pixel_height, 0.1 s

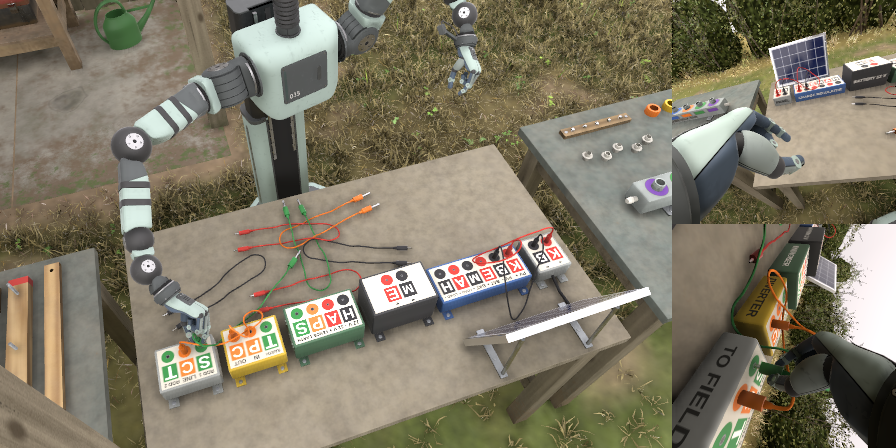R -327 1147 492, 7 70 -71, 99 -11 -2, 5, tips 12 28 105, 14 53 106, 6 38 52, -8 36 47. L 345 986 1191, -41 84 -35, -65 0 76, 14, tips 13 -20 104, 13 -58 105, 6 -37 62, -9 -34 55. Base. Camera 1238, 0 81 58, 100 0 0

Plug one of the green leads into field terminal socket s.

R196338091500500501501t500500500i500500500m500500500r500500500 L455087252500500500499t500500500i500500500m499500500r500500500 B500500500
